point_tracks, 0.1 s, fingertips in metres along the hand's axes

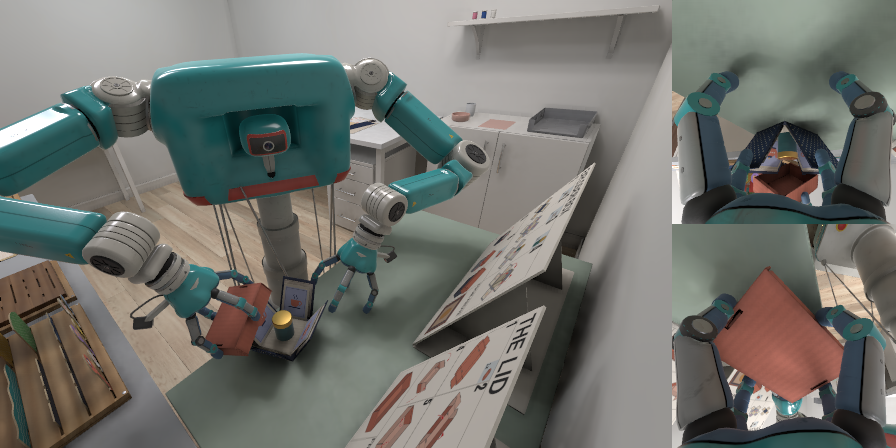R -181 163 544, 50 63 59, 22 -75 62, 114, tips 0 -64 123, 48 0 123, 0 64 123, -50 0 123. L 9 150 656, -40 88 26, 89 44 -14, 111, tips 0 62 123, 62 0 123, 0 -62 123, -62 0 123. Base. Camera 508, -5 -85 -52
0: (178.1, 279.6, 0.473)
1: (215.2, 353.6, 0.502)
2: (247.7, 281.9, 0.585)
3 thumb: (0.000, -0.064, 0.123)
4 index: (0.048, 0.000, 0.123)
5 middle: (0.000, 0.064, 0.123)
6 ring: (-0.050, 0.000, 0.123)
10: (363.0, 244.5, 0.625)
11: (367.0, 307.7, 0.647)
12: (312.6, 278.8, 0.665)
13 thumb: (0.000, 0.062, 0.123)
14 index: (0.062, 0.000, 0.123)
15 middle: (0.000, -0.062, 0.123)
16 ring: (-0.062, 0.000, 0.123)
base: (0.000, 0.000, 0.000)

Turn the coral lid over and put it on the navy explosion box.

0: (184.1, 278.0, 0.476)
1: (221.1, 348.0, 0.509)
2: (249.7, 285.1, 0.585)
3 thumb: (-0.001, -0.054, 0.125)
4 index: (0.043, 0.002, 0.123)
5 middle: (-0.003, 0.048, 0.125)
6 ring: (-0.039, 0.002, 0.123)
10: (354.9, 247.5, 0.615)
11: (361.8, 309.7, 0.641)
12: (308.4, 284.2, 0.660)
13 thumb: (0.000, 0.061, 0.124)
14 index: (0.058, 0.000, 0.124)
15 middle: (0.000, -0.058, 0.124)
16 ring: (-0.057, 0.000, 0.124)
